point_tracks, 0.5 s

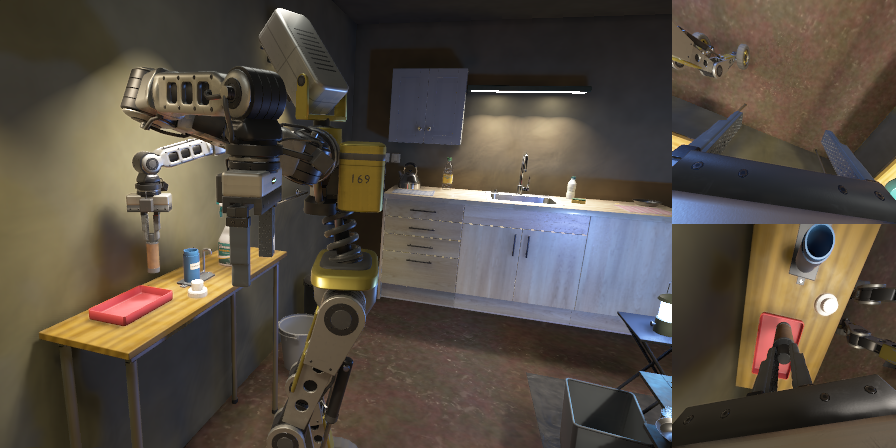R -532 33 1223, -3 97 22, 99 0 17, 16. L -106 48 555, -4 97 22, -8 22 -97, 110. Base. Camera 517, 4 -97 -22
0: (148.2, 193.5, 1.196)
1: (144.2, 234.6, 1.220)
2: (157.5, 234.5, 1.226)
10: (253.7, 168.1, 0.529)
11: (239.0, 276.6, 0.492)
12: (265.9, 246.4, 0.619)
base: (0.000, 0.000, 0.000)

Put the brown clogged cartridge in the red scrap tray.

0: (137.4, 211.0, 1.170)
1: (136.6, 252.5, 1.197)
2: (143.8, 252.7, 1.197)
10: (253.8, 168.2, 0.529)
11: (239.2, 276.7, 0.492)
12: (266.0, 246.4, 0.619)
